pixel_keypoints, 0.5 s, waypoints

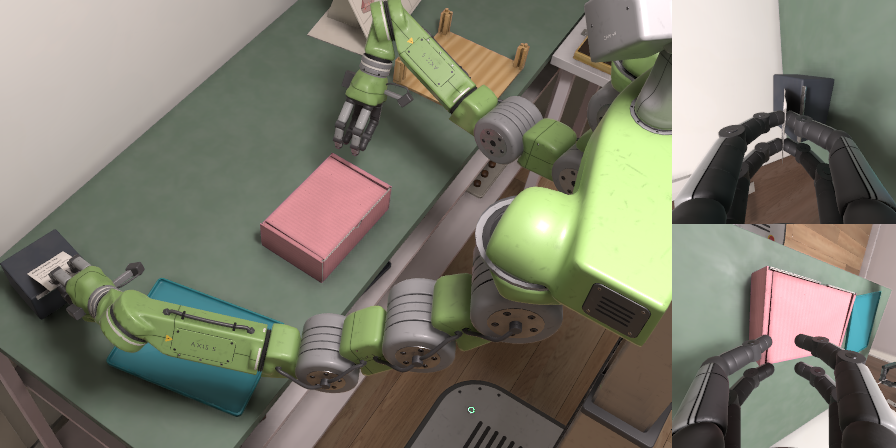R 31 -162 1661, -27 87 40, -36 29 -89, 24, tips 18 -20 147, 18 20 147, -18 20 146, -18 -20 146. L -469 95 1459, -63 -21 75, 32 81 50, 0, tips 18 6 146, 18 -5 146, -18 -7 146, -18 5 146. Base. Camera 1365, 3 -60 -80

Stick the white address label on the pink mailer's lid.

R532293500518374502510382499t500499499i500500500m500500500r500500500 L337537489308546492302533494t500491496i500514493m500517492r500484492 B500500500
